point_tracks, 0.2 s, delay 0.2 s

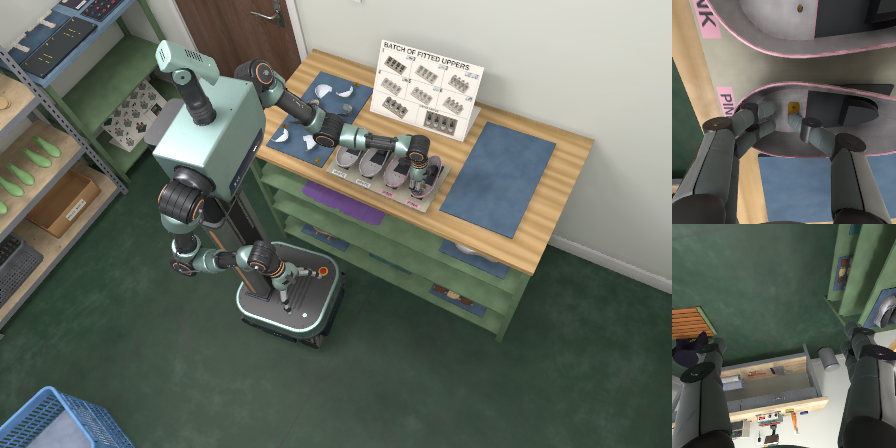R -107 222 1701, 47 55 69, 57 -79 24, 126, tips 0 -75 146, 12 74 147, -12 74 147. L 319 -145 1979, 17 47 87, 54 -78 31, 13, tips 0 13 142, 12 -17 147, -12 -17 147. Base. Camera 1726, -14 -49 -86
0: (281.8, 273.7, 1.618)
1: (288.5, 310.3, 1.683)
2: (315.0, 273.3, 1.718)
3: (0.000, -0.075, 0.146)
4: (0.012, 0.074, 0.147)
5: (-0.012, 0.074, 0.147)
10: (418.8, 166.3, 1.875)
11: (422.0, 181.0, 1.984)
12: (417.8, 187.6, 1.974)
13: (0.000, 0.013, 0.142)
14: (0.012, -0.017, 0.147)
15: (-0.012, -0.017, 0.147)
base: (0.000, 0.000, 0.000)

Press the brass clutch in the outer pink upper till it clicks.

0: (282.7, 273.6, 1.617)
1: (289.2, 310.2, 1.683)
2: (315.7, 273.2, 1.718)
10: (418.0, 168.4, 1.885)
11: (420.9, 182.3, 1.996)
12: (415.1, 191.1, 1.981)
13: (0.000, 0.026, 0.150)
